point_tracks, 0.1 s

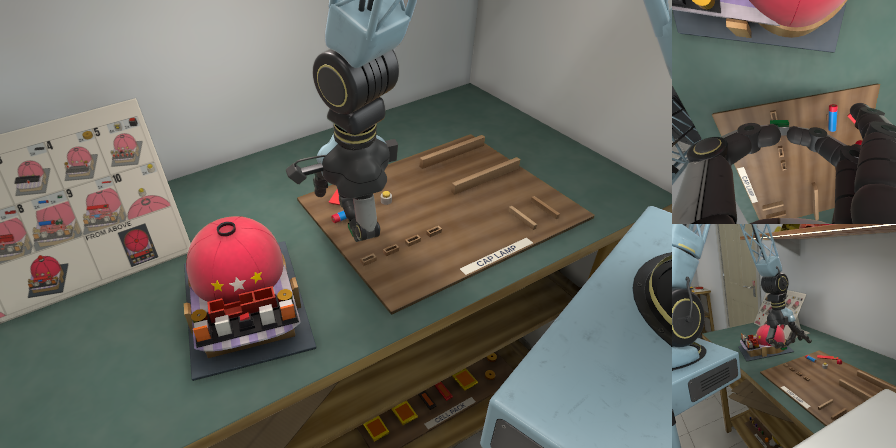R 30 -4 867, 2 67 74, -30 -70 64, 7, tips 0 -16 158, 30 95 176, 0 14 160, -30 108 170. Camera 656, -6 -76 -64
0: (353.6, 166.0, 0.778)
1: (355.6, 226.4, 0.858)
2: (350.4, 215.1, 0.875)
3: (0.000, -0.016, 0.158)
4: (0.030, 0.095, 0.176)
5: (0.000, 0.014, 0.160)
6: (-0.030, 0.108, 0.170)

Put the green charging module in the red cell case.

0: (338.2, 170.9, 0.762)
1: (342.1, 230.3, 0.845)
2: (341.3, 221.1, 0.858)
3: (0.000, -0.011, 0.155)
5: (0.000, 0.004, 0.155)
6: (-0.030, 0.109, 0.170)
